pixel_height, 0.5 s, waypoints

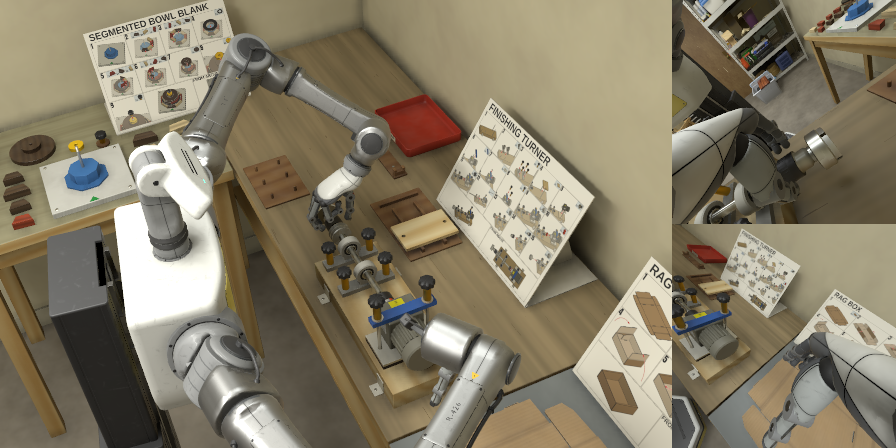R 104 1245 968, -24 97 6, 75 15 65, 104, tips 9 -10 133, 25 112 135, 6 113 135, -11 113 131. L -125 1386 1571, 0 100 0, 92 0 39, 52, tips 13 -17 134, 25 -84 136, 7 -84 136, -11 -45 64. Base. Camera 1492, -6 66 74, 100 9 0

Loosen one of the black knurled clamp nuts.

R456379248t500500500i500500500m500500500r500500500 L331206143500500500506t500503500i500497500m500497500r500501507 B500500500
